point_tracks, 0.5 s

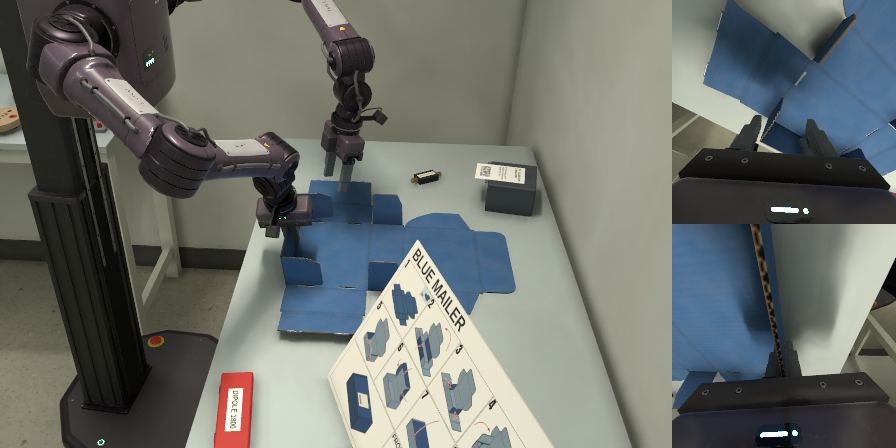R -93 32 1545, 14 59 79, -99 5 13, 3. L -1 -100 1579, -17 84 52, 42 53 -73, 64. Base. Camera 1702, 0 -84 -55
0: (281.5, 203.6, 1.450)
1: (297.4, 237.2, 1.543)
2: (287.2, 237.7, 1.546)
10: (344.0, 129.2, 1.517)
11: (342.8, 187.4, 1.548)
12: (326.9, 169.1, 1.610)
base: (0.000, 0.000, 0.000)

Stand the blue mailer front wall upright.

0: (289.1, 207.2, 1.454)
1: (297.8, 241.1, 1.549)
2: (288.8, 240.7, 1.551)
10: (368.7, 131.0, 1.514)
11: (384.3, 187.5, 1.554)
12: (343.8, 173.9, 1.597)
